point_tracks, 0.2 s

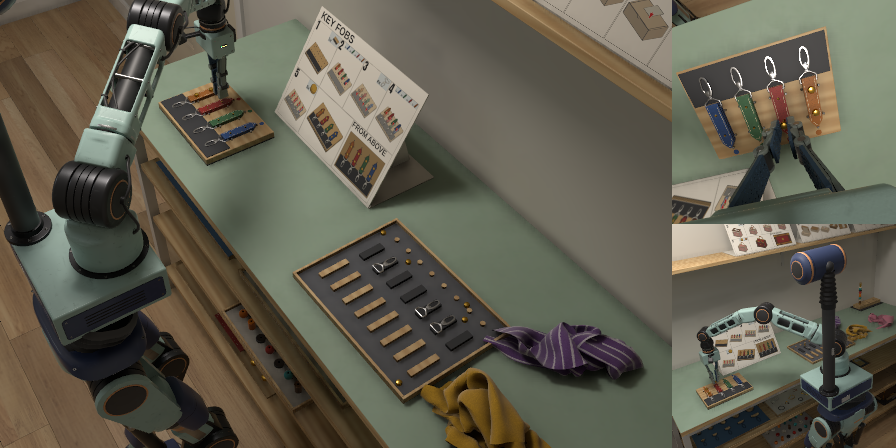R -293 -343 2111, -1 70 72, -55 -60 58, 12. Base. Camera 2211, 0 -69 -72
0: (214.7, 47.1, 2.025)
1: (222.3, 90.6, 2.101)
2: (216.3, 84.2, 2.120)
base: (0.000, 0.000, 0.000)

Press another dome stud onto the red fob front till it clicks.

0: (214.8, 47.4, 2.026)
1: (221.9, 90.2, 2.105)
2: (216.9, 84.8, 2.120)
